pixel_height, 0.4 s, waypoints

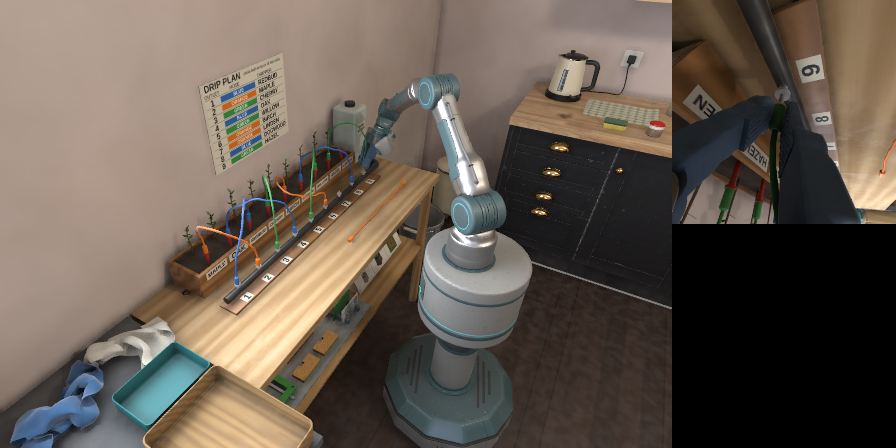R 115 917 1652, -38 91 -17, 40 -1 -92, 12. Base. Camera 1001, -1 60 80, 100 1 0

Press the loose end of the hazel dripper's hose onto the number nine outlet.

R364166074500500500488 B500500500
